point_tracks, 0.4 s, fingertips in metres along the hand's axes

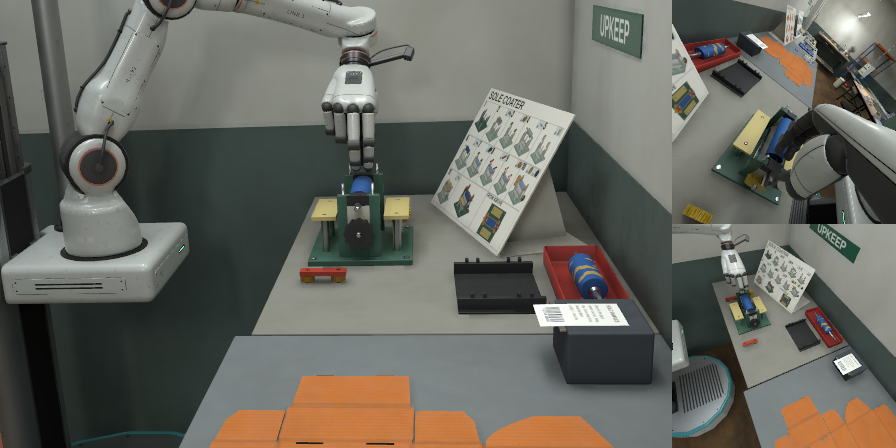R 57 -134 1745, 3 96 28, -12 28 -95, 29, tips 21 41 177, 34 92 178, 9 92 178, -14 60 80, -31 59 73. Base. Camera 532, -5 -96 -28
0: (361.3, 99.9, 1.712)
1: (363.4, 155.6, 1.769)
2: (361.3, 160.5, 1.722)
3 thumb: (0.021, 0.041, 0.177)
4 index: (0.034, 0.092, 0.178)
5 middle: (0.009, 0.092, 0.178)
6 ring: (-0.014, 0.060, 0.080)
7 little: (-0.031, 0.059, 0.073)
base: (0.000, 0.000, 0.000)

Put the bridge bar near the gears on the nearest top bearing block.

0: (347.8, 83.3, 1.757)
1: (341.4, 137.1, 1.831)
2: (358.5, 143.7, 1.749)
3 thumb: (0.021, 0.017, 0.177)
4 index: (0.034, 0.115, 0.178)
5 middle: (0.009, 0.116, 0.178)
6 ring: (-0.014, 0.057, 0.091)
7 little: (-0.030, 0.057, 0.081)
